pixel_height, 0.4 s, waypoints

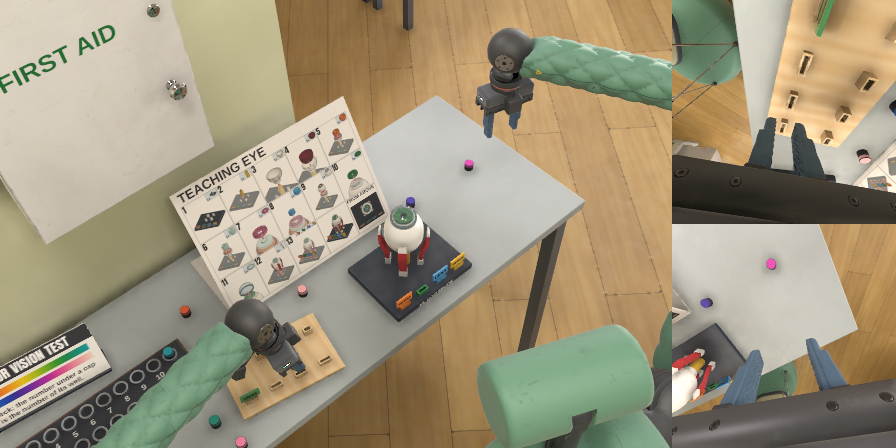R 266 1177 1186, 0 100 0, 93 0 38, 51. L -190 1330 717, 27 95 14, -49 1 87, 20. Base. Camera 1418, -6 78 62, 100 8 0

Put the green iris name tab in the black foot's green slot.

R500126241 L239389072507503490500 B500500500
